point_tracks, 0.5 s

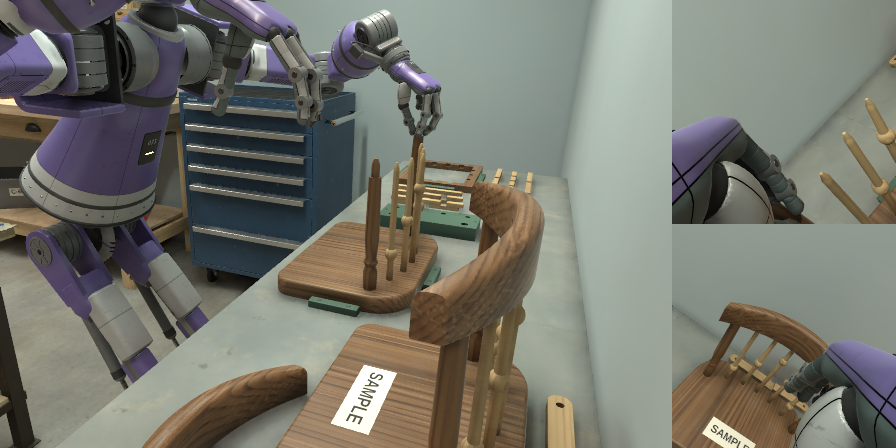R -80 -129 574, -2 94 34, 93 14 -33, 96, tips 15 -12 123, 21 106 124, 4 106 125, -13 107 122. L 168 -195 1057, 5 94 33, -80 -16 57, 5, tips 14 -36 124, 23 -53 125, 6 -59 126, -10 -38 58. Base. Camera 448, 2 -94 -35
0: (260.8, -9.7, 0.533)
1: (219.0, 104.5, 0.593)
2: (311.5, 111.5, 0.555)
3: (0.015, -0.012, 0.123)
4: (0.021, 0.106, 0.124)
5: (0.004, 0.106, 0.125)
6: (-0.013, 0.107, 0.122)
10: (417.0, 67.3, 1.018)
11: (411.4, 127.8, 1.064)
12: (422.2, 128.4, 1.050)
13: (0.014, -0.036, 0.124)
14: (0.023, -0.053, 0.125)
15: (0.006, -0.059, 0.126)
16: (-0.010, -0.038, 0.058)
base: (0.000, 0.000, 0.000)

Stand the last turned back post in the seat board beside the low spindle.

0: (260.7, -9.7, 0.533)
1: (219.0, 104.5, 0.593)
2: (311.4, 111.5, 0.555)
10: (415.2, 74.4, 1.022)
11: (410.8, 134.5, 1.067)
12: (419.5, 135.1, 1.055)
13: (0.014, -0.044, 0.121)
14: (0.023, -0.051, 0.124)
15: (0.006, -0.055, 0.124)
16: (-0.010, -0.039, 0.059)
